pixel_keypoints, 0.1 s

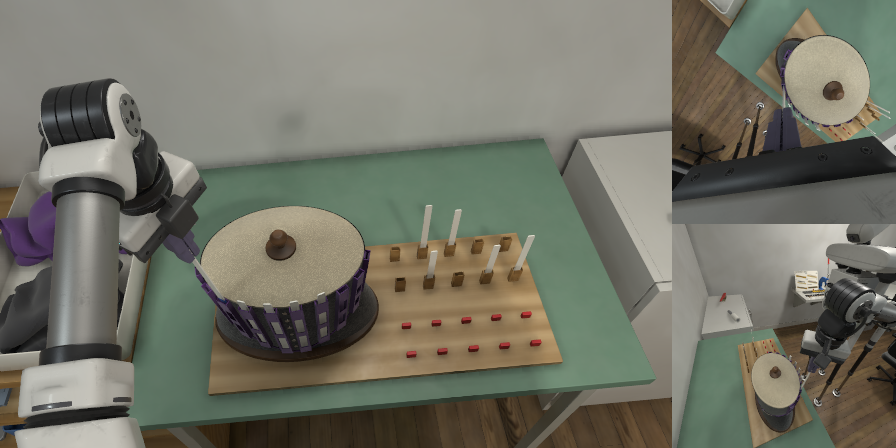R -186 32 624, 12 55 83, 48 -76 43, 1. Base. Camera 868, -6 -60 -79

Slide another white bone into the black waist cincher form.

R311455507349548508357533505
